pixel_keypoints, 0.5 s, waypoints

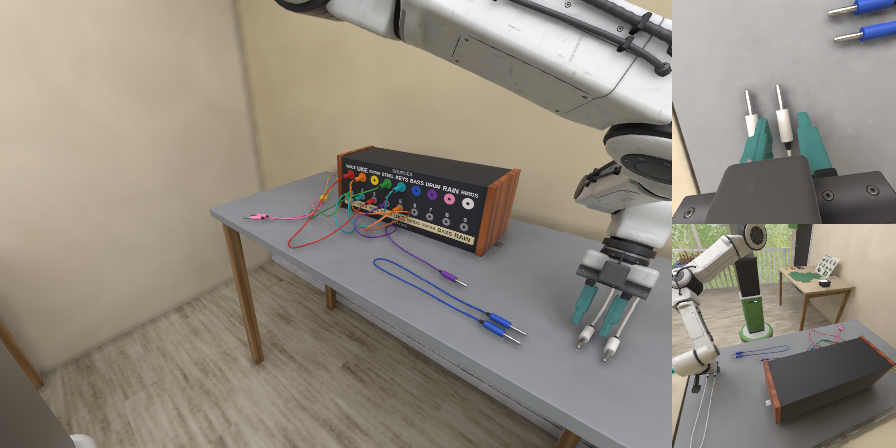R 457 177 549, -30 94 17, -63 -33 70, 30. Base. Camera 1289, -3 -89 -45

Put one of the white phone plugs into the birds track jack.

R780562511757657530743649492 B500500500
